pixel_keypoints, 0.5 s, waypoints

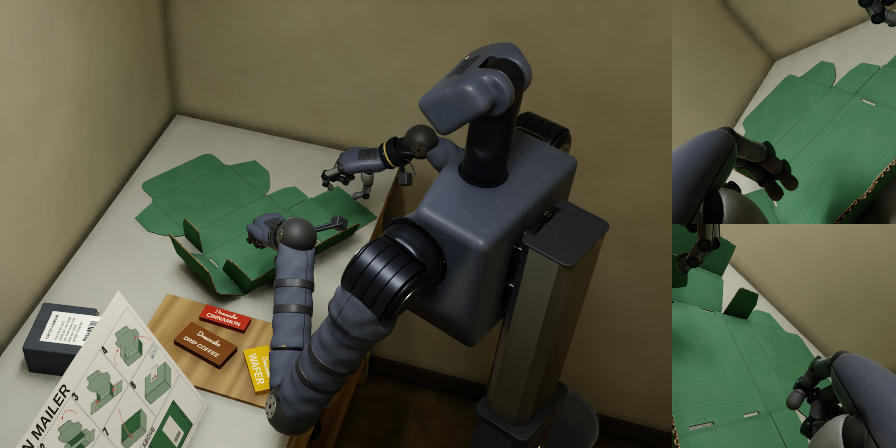R 13 -67 2097, -34 65 68, -94 -31 -17, 28, tips 15 17 112, 16 76 112, 6 44 73, -10 41 65, -21 39 59. L -130 55 1956, -14 59 79, 42 76 -49, 33, tips 15 -23 124, 24 -70 125, 6 -71 125, -10 -40 65, -22 -40 57. Base. Camera 1486, 4 -73 -68

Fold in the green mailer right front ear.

R544440477529498478508479480t500497499i499505499m500500501r500500501l500500501 L427453517418525511427491518t500507500i500493500m500493500r500500500l500500502 B500500499
